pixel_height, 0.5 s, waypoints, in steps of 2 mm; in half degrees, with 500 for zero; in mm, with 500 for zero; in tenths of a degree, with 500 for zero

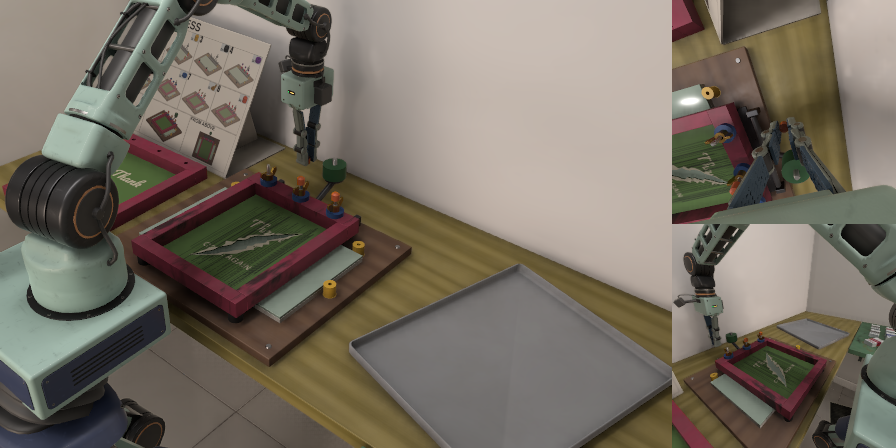R -38 722 1322, 0 100 0, 63 0 78, 14. Base. Camera 1621, 2 56 83, 100 -3 0

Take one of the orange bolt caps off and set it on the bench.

R305182413501500499494 B500500500
